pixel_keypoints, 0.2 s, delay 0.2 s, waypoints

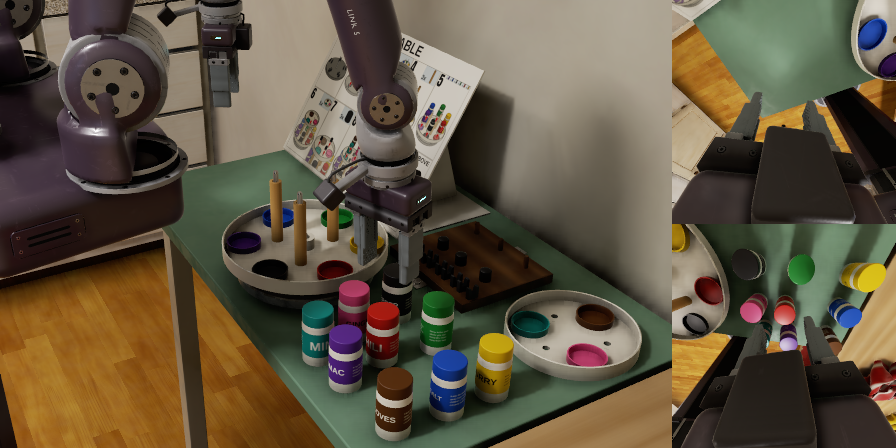R 64 47 1063, 3 84 54, 76 33 -56, 55. L -184 -221 1440, 0 87 49, -8 48 -87, 60. Base. Camera 704, 0 -88 -48

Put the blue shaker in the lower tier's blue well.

R598507442572618446625653444 L386197501386315500395290500 B500500500
